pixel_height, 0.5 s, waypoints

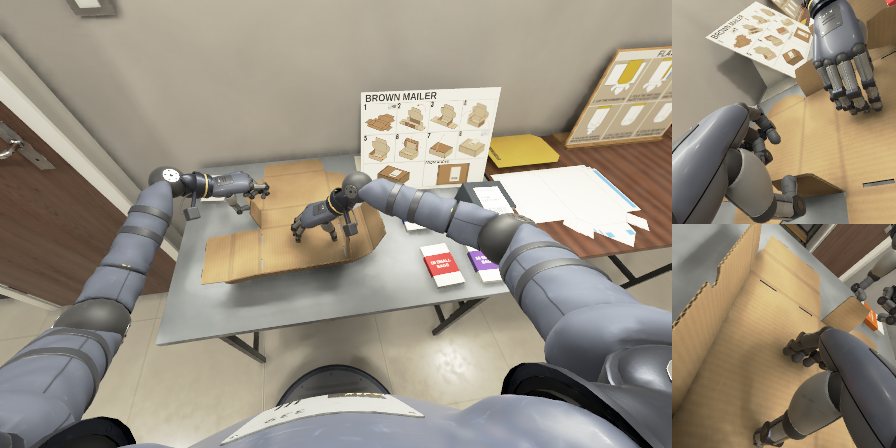R -58 611 399, -1 100 2, -100 -1 -1, 89, tips 15 -5 125, 21 99 125, 4 98 125, -13 100 121, -28 99 105. L -229 551 476, 29 94 16, -83 33 -44, 24, tips 17 -20 105, 16 -75 108, 6 -44 74, -10 -40 66, -22 -39 60. Base. Head -6 54. Camera 628, 0 81 59, 100 0 0

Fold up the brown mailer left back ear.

R316240000498500494507t499498499i500500500m496517499l500500500 L275204059486500524503t499503501i500500500m500500500r500500500l500500500 B500500500 E501500
